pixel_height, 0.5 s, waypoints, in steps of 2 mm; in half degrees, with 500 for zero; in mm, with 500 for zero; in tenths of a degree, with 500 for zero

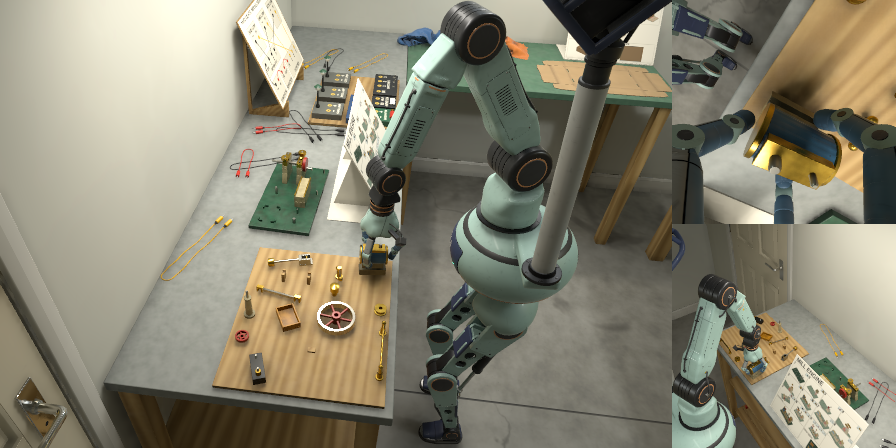R 131 928 978, -1 100 -1, -100 -1 1, 62, tips 0 -39 147, 34 20 147, -34 20 146. Base. Camera 1853, 2 65 76, 100 -3 0

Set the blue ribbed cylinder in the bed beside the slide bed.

R375253462500500500487t500504499i494496500m507496500 B500500500
